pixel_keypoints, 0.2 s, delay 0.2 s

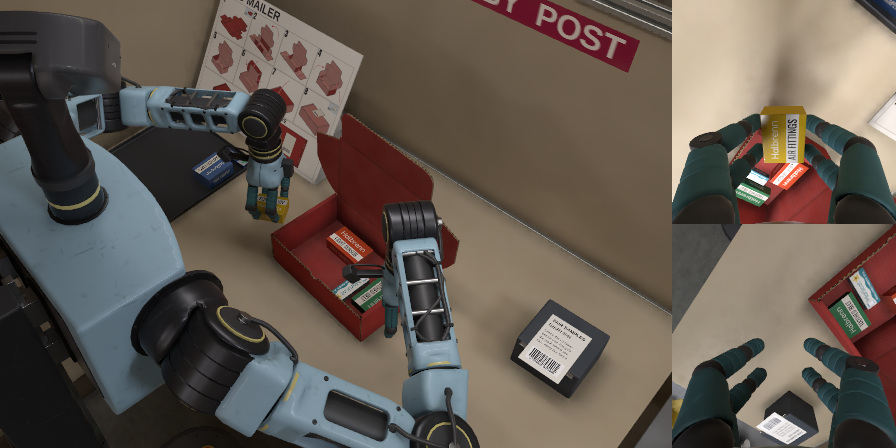R 101 147 1133, 0 66 75, -2 -75 66, 40, tips 18 -28 131, 19 28 131, -19 28 131, -19 -28 131. L -126 -38 1355, -1 66 75, 24 -73 64, 39, tips 18 27 130, 19 -29 131, -19 -28 131, -19 28 131. Base. Camera 1919, 0 -65 -76

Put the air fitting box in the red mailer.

R567567500t500499500i500500500m500500500r500500500 L501453454507510452493532462t500488497i500520494m500519494r500482495 B500500500
